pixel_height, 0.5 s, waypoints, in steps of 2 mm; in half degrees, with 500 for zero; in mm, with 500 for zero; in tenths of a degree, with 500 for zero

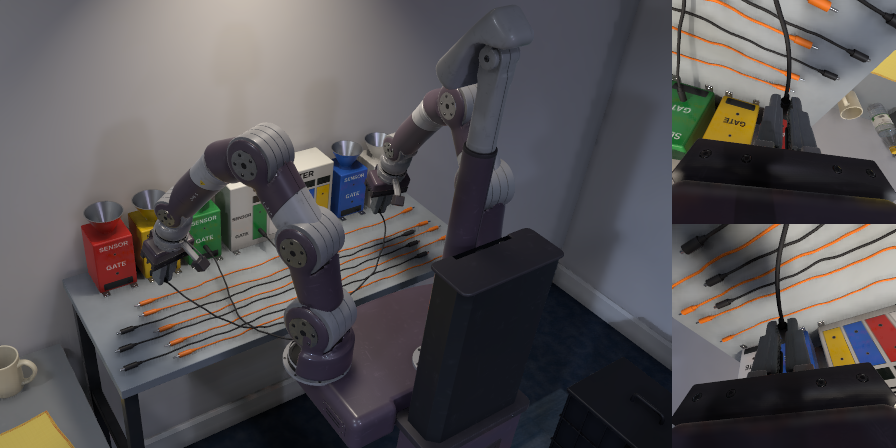R 175 976 1499, -11 95 30, -93 1 -37, 11. L -302 976 1183, -22 95 23, -71 0 -71, 11. Base. Camera 1907, 4 57 82, 100 -7 0

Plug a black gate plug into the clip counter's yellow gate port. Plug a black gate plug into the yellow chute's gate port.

R347207439510477506489 L155268439509522507489
